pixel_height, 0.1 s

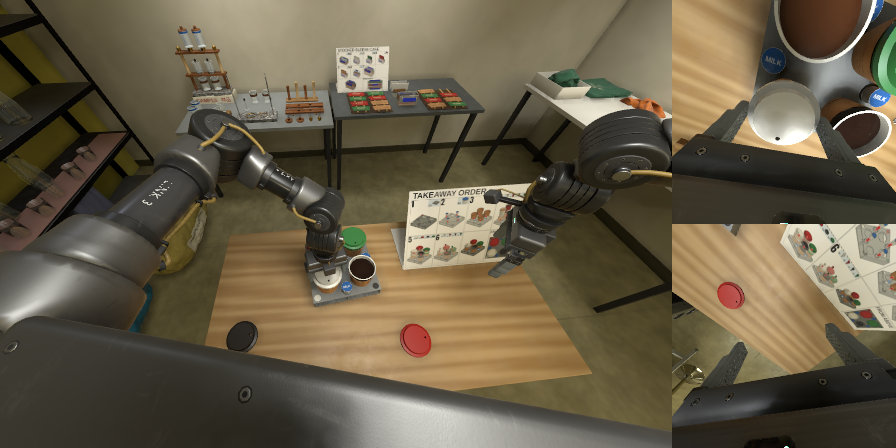R 386 466 271, 0 100 0, 48 0 88, 110. L -28 655 305, 0 100 0, 96 0 29, 94. Base. Camera 778, 0 80 61, 100 0 0

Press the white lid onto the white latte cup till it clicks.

R497251312 L326273117500500500486 B500500500
